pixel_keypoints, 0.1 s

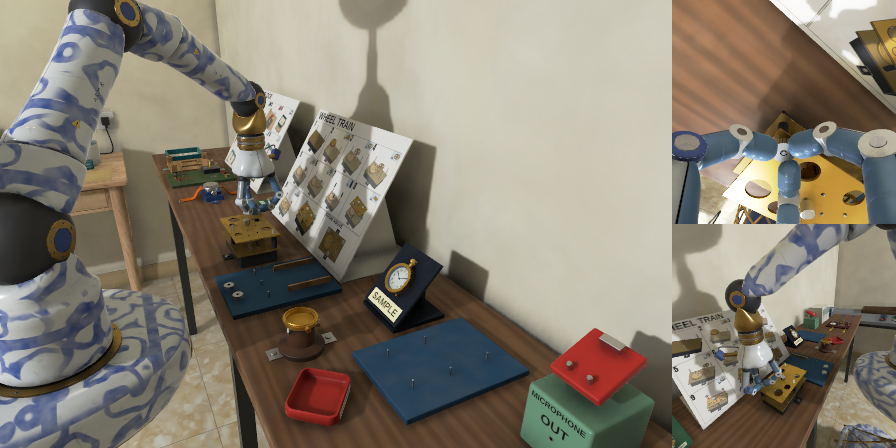R -182 -28 1043, 1 92 38, 55 31 -77, 13, tips 0 -14 132, 13 5 132, -11 11 133. Base. Camera 1303, -1 -92 -38

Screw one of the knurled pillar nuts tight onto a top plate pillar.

R416405501419479497420484504t500508495i484498490m509486490 B500500500
